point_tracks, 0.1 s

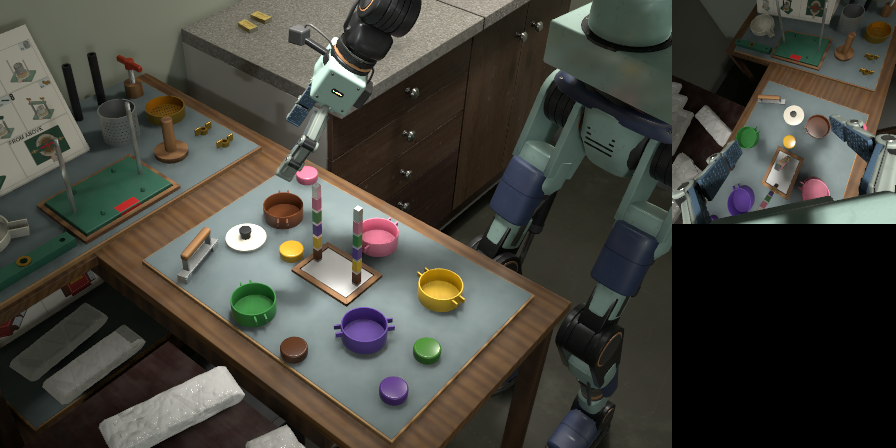R -75 -117 1255, -52 64 57, 6 -64 77, 138. Base. Camera 955, 0 -76 -65
0: (326.9, 91.3, 1.187)
1: (281.2, 177.8, 1.195)
2: (291.7, 120.2, 1.316)
base: (0.000, 0.000, 0.000)

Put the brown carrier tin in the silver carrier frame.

0: (306.9, 84.7, 1.222)
1: (272.4, 173.2, 1.218)
2: (265.2, 119.1, 1.340)
